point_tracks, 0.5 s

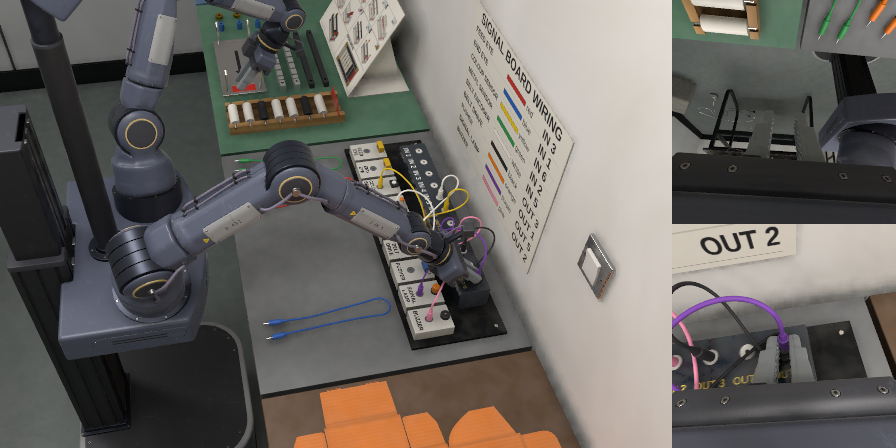R 305 111 1596, 68 41 60, 14 73 -67, 11. L -241 -363 1839, -57 64 51, 21 72 -66, 22. Base. Camera 1328, 3 -68 -73
0: (440.5, 252.3, 1.524)
1: (470.9, 268.1, 1.606)
2: (474.7, 278.8, 1.586)
10: (265.1, 44.7, 1.778)
11: (241.5, 85.6, 1.826)
12: (239.4, 75.9, 1.853)
base: (0.000, 0.000, 0.000)

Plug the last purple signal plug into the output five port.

0: (440.1, 251.8, 1.523)
1: (469.8, 265.7, 1.609)
2: (474.9, 280.4, 1.581)
10: (264.9, 44.7, 1.778)
11: (241.3, 85.6, 1.825)
12: (239.2, 75.8, 1.853)
